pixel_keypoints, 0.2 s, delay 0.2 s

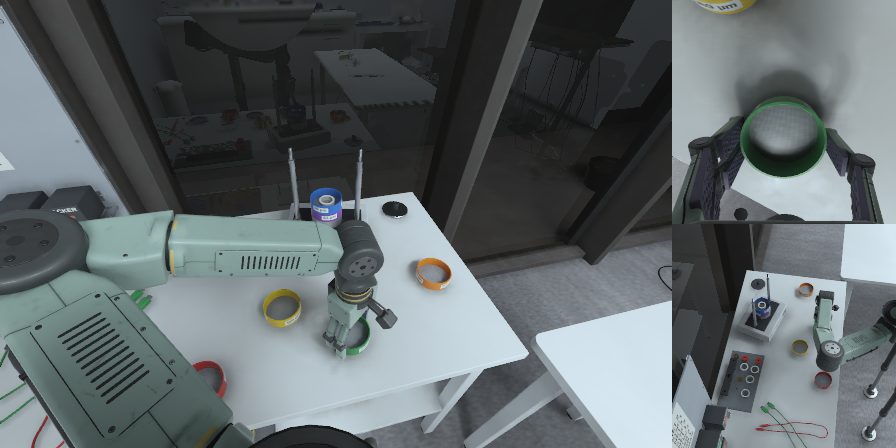R 30 221 601, 0 74 67, 64 -51 57, 80. Base. Head -12 42. Camera 1354, 0 -74 -67

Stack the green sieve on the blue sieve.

R516596469499675475528625472
